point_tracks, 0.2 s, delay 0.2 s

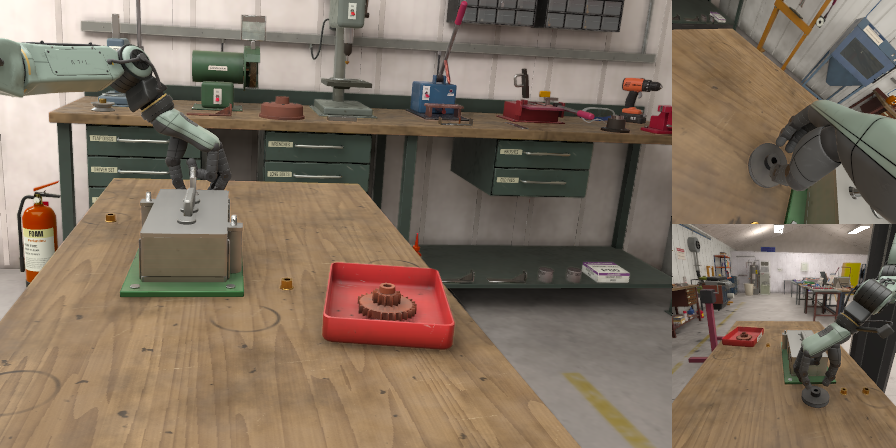R -274 -66 1339, -5 96 26, 99 1 16, 32, tips 20 31 149, 31 82 150, 8 82 150, -13 48 80. Base. Camera 364, 6 -96 -26
0: (195.7, 128.7, 1.307)
1: (182.2, 189.4, 1.335)
2: (209.2, 189.9, 1.343)
3: (0.020, 0.031, 0.149)
4: (0.031, 0.082, 0.150)
5: (0.008, 0.082, 0.150)
6: (-0.013, 0.048, 0.080)
base: (0.000, 0.000, 0.000)

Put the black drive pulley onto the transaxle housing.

0: (195.5, 139.2, 1.312)
1: (179.4, 199.5, 1.338)
2: (211.5, 200.0, 1.348)
3: (0.020, 0.026, 0.149)
4: (0.031, 0.087, 0.150)
5: (0.008, 0.087, 0.150)
